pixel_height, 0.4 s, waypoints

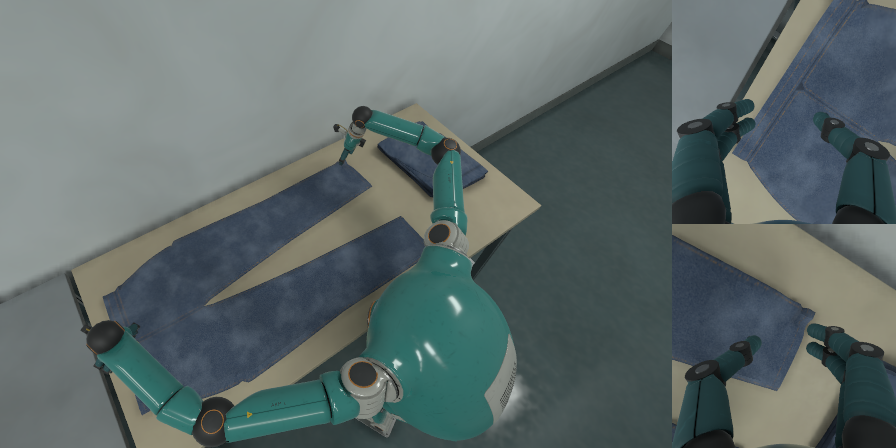R 67 1094 1054, -20 97 17, 42 -7 90, 51, tips 0 -34 146, 12 33 147, -12 33 147. L -550 1063 295, -31 94 15, 44 0 90, 65, tips 0 42 145, 12 -40 147, -12 -41 147. Base. Camera 1195, 2 83 56, 100 -3 0

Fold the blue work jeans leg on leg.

R342156074498447486501t500499500i500500500m500500500 L120348132500500500501t500500500i500500500m500500500 B500500500
